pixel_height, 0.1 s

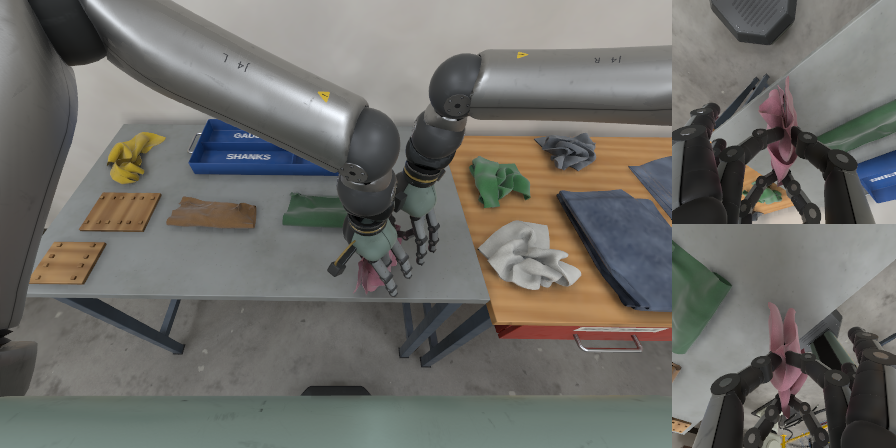R 127 504 341, -11 99 -10, 73 1 -69, 0, tips 0 -11 143, 23 78 145, 0 7 143, -23 77 145. L 65 503 276, 11 99 10, -73 1 69, 1, tips 0 12 144, 23 -78 145, 0 -7 144, -23 -77 145. Base. Head 0 54. Camera 670, 0 81 58, 100 0 0

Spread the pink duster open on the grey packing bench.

R404237165500515500500t500511495i500500500m500486494r500501500 L372261165500515499499t500487494i500501500m500516493r500500500 B500500500 E499500
